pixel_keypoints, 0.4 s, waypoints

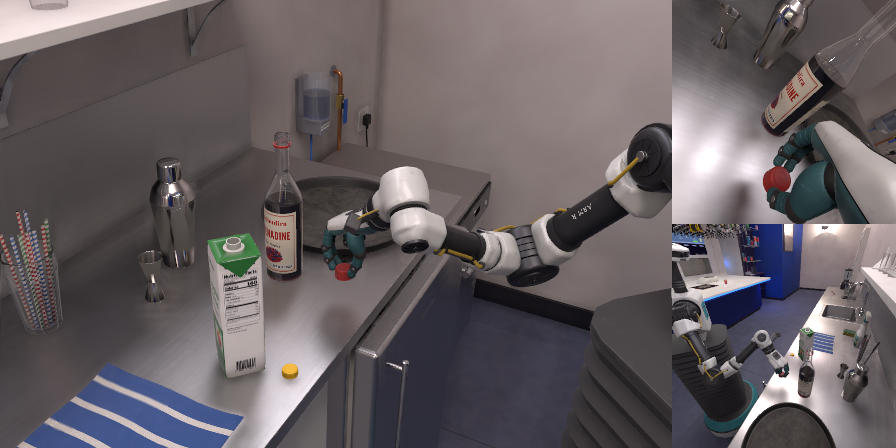R 13 78 1229, -6 85 53, -72 -40 56, 25, tips 15 26 124, 24 65 126, 6 67 125, -10 42 56, -22 41 51. Camera 746, 2 -87 -49

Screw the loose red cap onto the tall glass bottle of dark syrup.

R473441431477534442460528428t501516496i499492498m500491497r499501500l500500500
